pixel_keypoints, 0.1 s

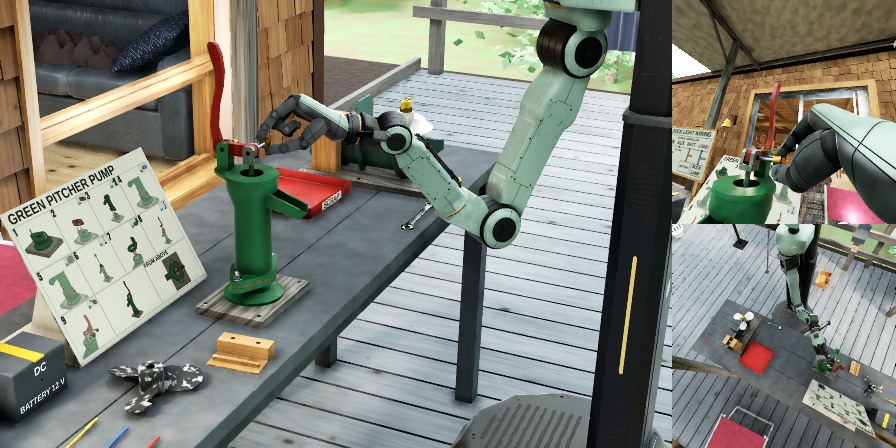R -133 -163 2116, -81 55 -23, -54 -84 -7, 4, tips 20 38 148, 22 69 150, 8 54 76, -13 51 67. Base. Camera 1761, 1 -92 -38

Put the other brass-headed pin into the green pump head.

R480328499432381498427369498t503517495i502485494m500499501r500500500
